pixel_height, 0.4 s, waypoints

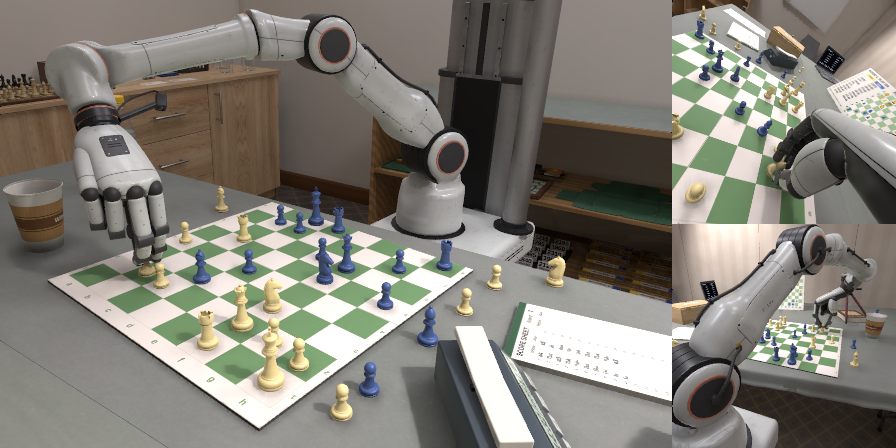R -295 366 772, 0 100 0, 58 0 -81, 9, tips 21 51 177, 34 82 178, 9 81 178, -14 61 80, -32 59 72. Base. Camera 415, 1 38 92, 100 -2 0

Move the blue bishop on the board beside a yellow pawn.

R143246052500500500513t500494500i500506500m500507500r500495511l501497508 B500500500
